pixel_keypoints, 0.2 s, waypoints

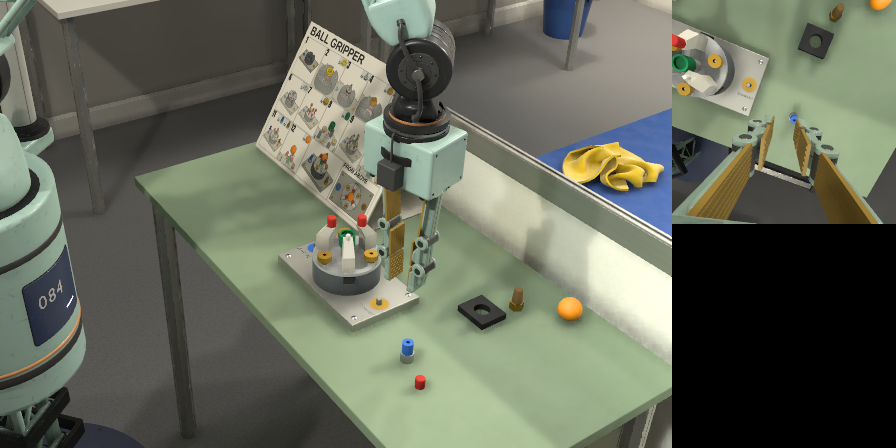R 104 67 1307, -1 82 57, 73 39 -55, 32. Base. Camera 1693, 1 -84 -55

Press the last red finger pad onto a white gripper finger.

R584517480565607479594628480 B500500500
